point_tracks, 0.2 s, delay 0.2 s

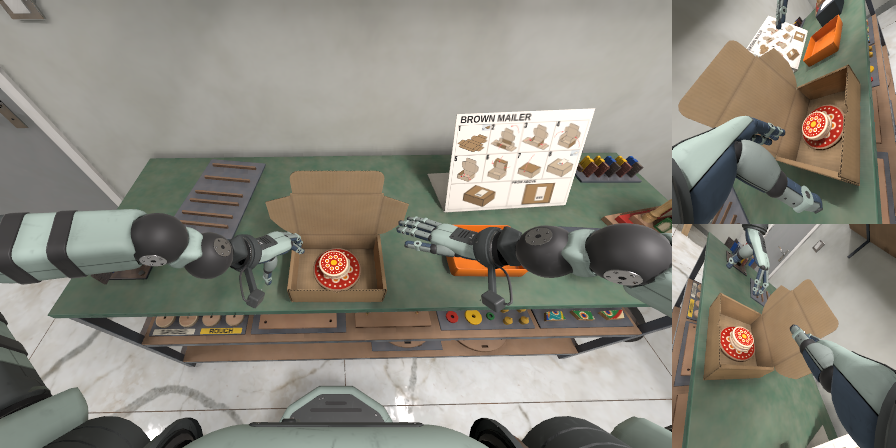R 190 70 527, -12 51 85, -69 -66 30, 24, tips 47 87 62, 22 120 82, 3 129 86, -15 122 82. L -112 88 575, 6 56 83, -64 66 -40, 81, tips 13 12 102, 17 -86 105, 3 -91 105, -11 -92 102. Base. Head 0 52. Camera 1466, 0 -61 -79
0: (460.3, 228.3, 0.425)
1: (437.7, 265.1, 0.521)
2: (420.2, 249.8, 0.534)
3: (0.047, 0.087, 0.062)
4: (0.022, 0.120, 0.082)
5: (0.003, 0.129, 0.086)
6: (-0.015, 0.122, 0.082)
10: (269.7, 234.6, 0.476)
11: (267.6, 279.9, 0.555)
12: (300.1, 247.0, 0.595)
13: (0.013, 0.012, 0.102)
14: (0.017, -0.086, 0.105)
15: (0.003, -0.091, 0.105)
16: (-0.011, -0.092, 0.102)
base: (0.000, 0.000, 0.000)
head: (0.001, 0.909)

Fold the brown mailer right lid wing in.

0: (460.2, 228.3, 0.425)
1: (438.1, 265.5, 0.521)
2: (419.8, 249.5, 0.534)
3: (0.056, 0.078, 0.067)
4: (0.022, 0.116, 0.086)
5: (0.003, 0.126, 0.089)
6: (-0.015, 0.121, 0.083)
10: (269.7, 234.6, 0.476)
11: (267.6, 279.9, 0.556)
12: (300.1, 247.0, 0.595)
13: (0.013, 0.011, 0.103)
14: (0.018, -0.089, 0.104)
15: (0.003, -0.090, 0.105)
16: (-0.011, -0.090, 0.102)
head: (0.002, 0.907)
